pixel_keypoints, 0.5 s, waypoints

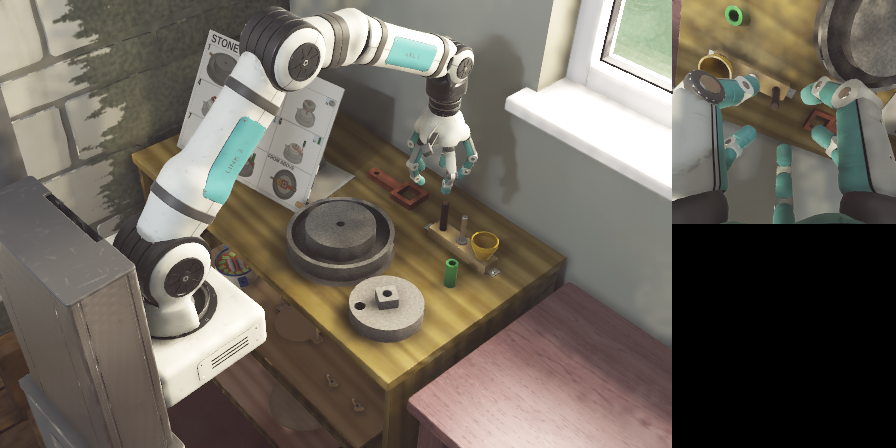R 202 -103 1652, 0 76 65, -23 -64 74, 71, tips 0 -50 147, 38 -12 147, 23 32 147, -23 32 147, -38 -12 147. Base. Camera 1199, 0 -76 -66

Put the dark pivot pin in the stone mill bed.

R615381539613465545606439530t500521500i487504500m492489500r508489500l514504500
